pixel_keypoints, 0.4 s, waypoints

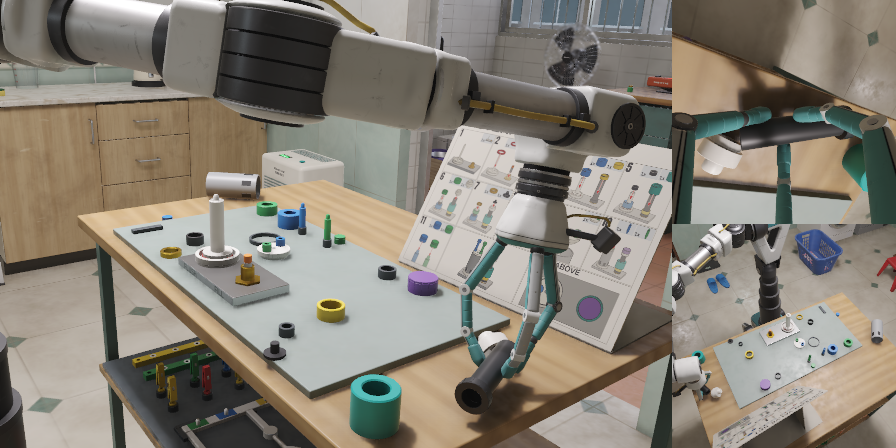R 199 167 787, -19 98 10, -85 -11 -51, 32, tips 0 -22 198, 16 8 199, -23 13 200. Base. Camera 1240, 3 -95 -31

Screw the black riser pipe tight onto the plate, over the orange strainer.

R655484516616598562603604561t500504499i491500498m512492496 B500500500
